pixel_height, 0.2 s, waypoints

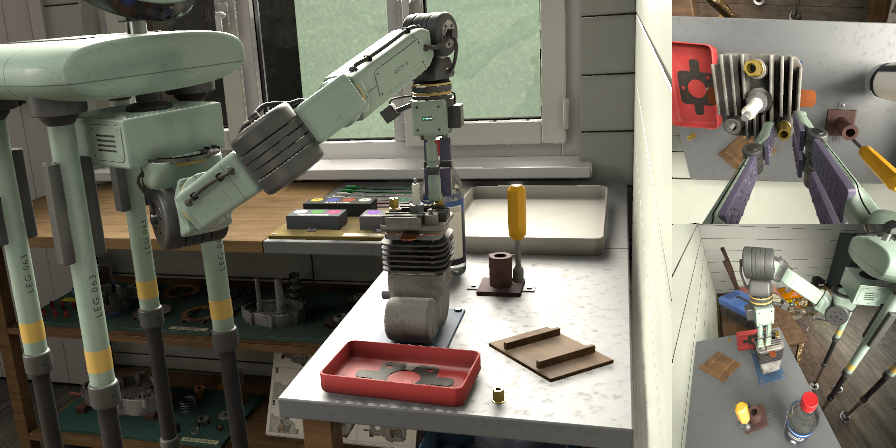R 142 301 1302, 0 100 0, 30 0 95, 20. Base. Camera 536, -2 26 97, 100 8 0

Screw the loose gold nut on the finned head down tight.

R436187235500442500500 B500500500
